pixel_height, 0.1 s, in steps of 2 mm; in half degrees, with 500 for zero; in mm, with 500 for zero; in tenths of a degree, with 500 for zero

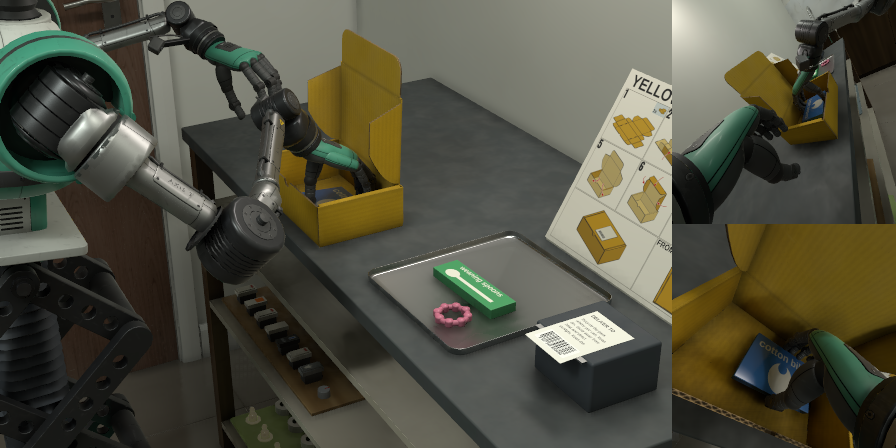R -29 836 1736, 1 100 0, 90 -1 44, 80, tips 15 1 124, 21 95 125, 4 95 125, -12 92 121, -28 91 108. L -178 733 1929, 33 91 -24, -73 40 55, 55, tips 15 -12 125, 21 -82 126, 4 -82 125, -12 -83 122, -27 -84 109. Base. Camera 1679, -2 45 89, 100 3 0

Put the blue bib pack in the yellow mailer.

R335203420499500501485t501519500i500489501m500494500r499498501 L253107473500500500500i500500500r500500500l500500500 B500500500
